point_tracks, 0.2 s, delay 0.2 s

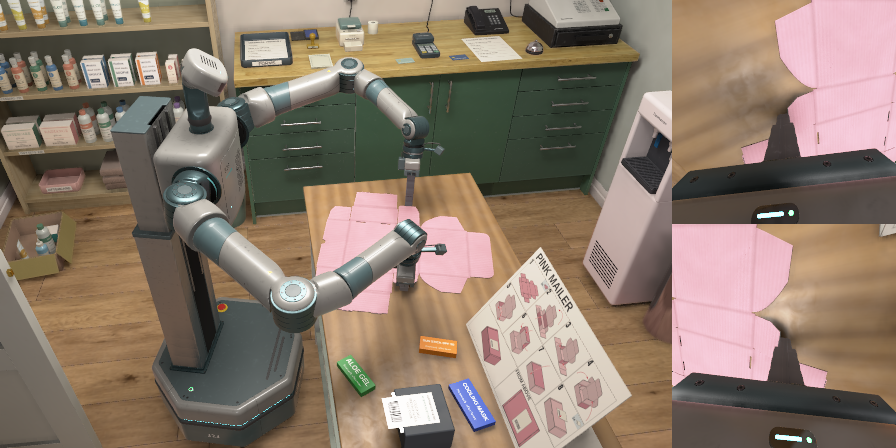R 193 176 1613, 5 56 83, -13 83 -55, 0. L 244 -66 1908, -3 92 39, -13 38 -91, 0. Base. Camera 1192, -1 -77 -63
0: (405.3, 264.0, 1.514)
1: (403.4, 281.9, 1.619)
2: (402.9, 288.2, 1.608)
10: (410.7, 168.9, 1.862)
11: (407.7, 204.2, 1.899)
12: (407.7, 202.1, 1.917)
base: (0.000, 0.000, 0.000)

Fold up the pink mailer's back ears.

0: (406.0, 254.0, 1.522)
1: (404.7, 265.1, 1.636)
2: (404.1, 271.9, 1.628)
10: (410.8, 169.0, 1.834)
11: (407.7, 206.1, 1.850)
12: (407.7, 205.0, 1.869)
